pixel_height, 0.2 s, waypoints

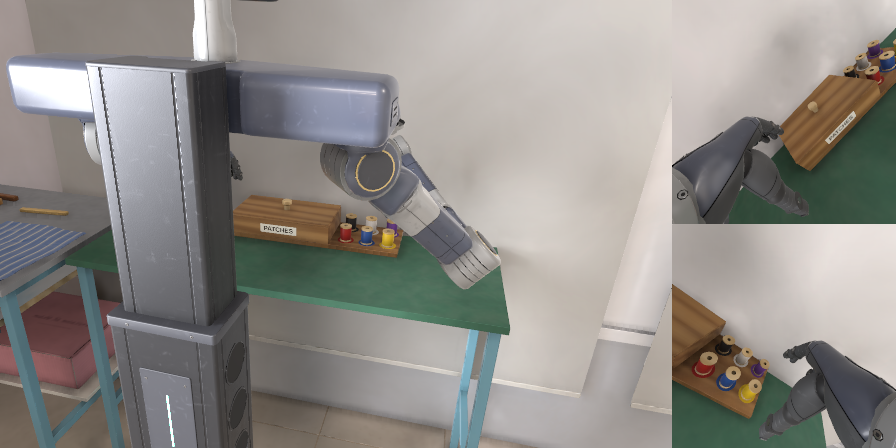R 162 455 1219, 6 96 26, 23 -27 94, 96, tips 15 -12 123, 23 105 124, 6 107 126, -10 40 66, -22 39 60. L -286 447 1268, 6 98 16, -45 17 -87, 96, tips 15 12 123, 21 -105 124, 4 -107 126, -13 -107 122, -28 -103 103. Base. Camera 631, 1 40 92, 100 -4 0

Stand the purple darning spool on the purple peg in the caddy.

R388201188503500500500t500500500i500500500m500500500r500500499l500500500 L218184189500500500500t500499500i500500500m500500500r500500500l500498500 B500500500
